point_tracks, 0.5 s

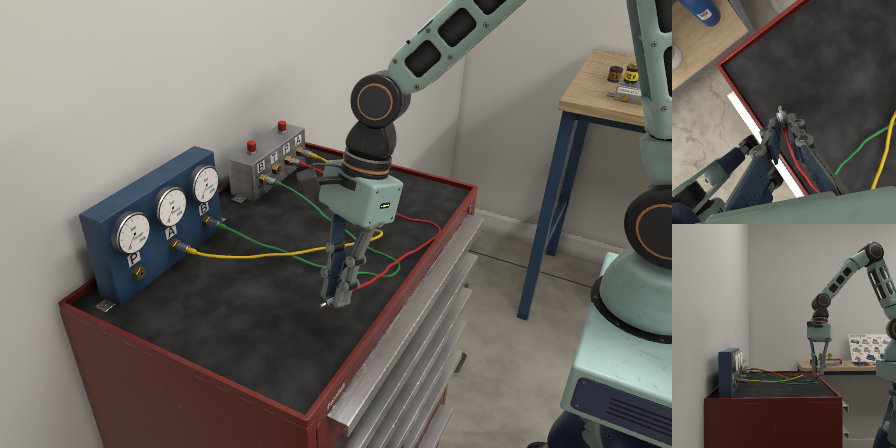R 2 93 883, -20 90 39, -66 -41 63, 13. Base. Camera 646, 0 -83 -55
0: (353.9, 212.2, 0.837)
1: (344.1, 293.4, 0.873)
2: (328.9, 282.3, 0.894)
base: (0.000, 0.000, 0.000)

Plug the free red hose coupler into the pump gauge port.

0: (295.5, 208.0, 0.832)
1: (279.2, 284.0, 0.878)
2: (275.7, 275.7, 0.895)
